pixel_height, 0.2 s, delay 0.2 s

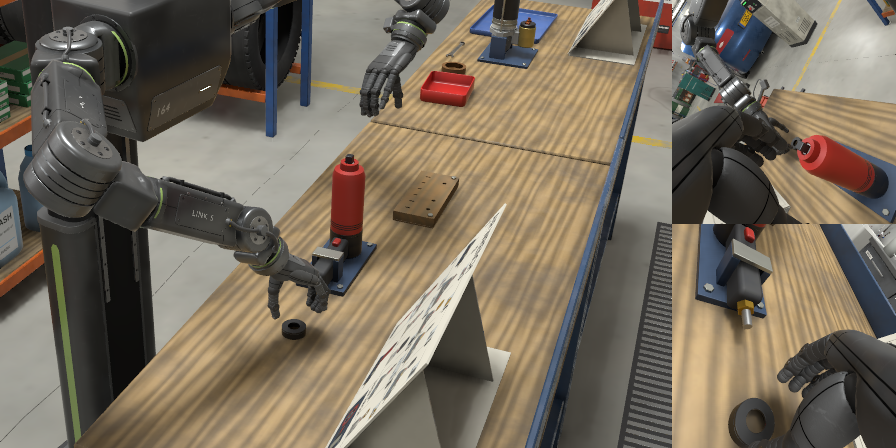R -36 871 1277, 0 100 -1, 86 0 52, 52, tips 12 7 105, 17 72 105, 3 72 105, -10 72 102, -23 74 92. L 108 648 1597, 5 98 -18, 71 10 70, 72, tips 13 3 105, 18 -82 105, 4 -82 105, -10 -82 102, -24 -81 89. Base. Camera 920, 2 49 87, 100 -4 0

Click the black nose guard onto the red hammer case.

R293306050500500500501t500501500i500500500m500500500r500500500 L388100276499461510501t500501500i500500500m500500500r500500500l500499500 B500500500
